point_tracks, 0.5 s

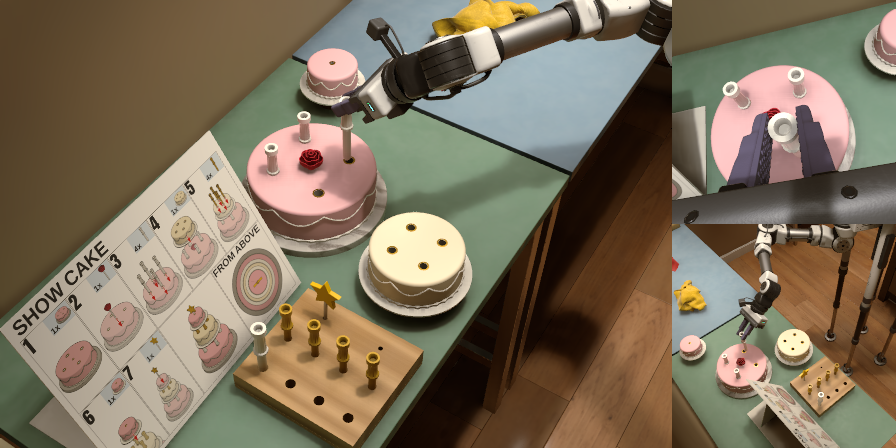R 15 -189 1476, -62 16 77, 54 -63 56, 21. Base. Camera 1199, -1 -67 -75
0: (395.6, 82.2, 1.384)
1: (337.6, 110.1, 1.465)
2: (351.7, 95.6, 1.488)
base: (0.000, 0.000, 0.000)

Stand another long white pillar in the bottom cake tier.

0: (398.2, 79.8, 1.397)
1: (341.8, 106.0, 1.480)
2: (353.9, 93.9, 1.500)
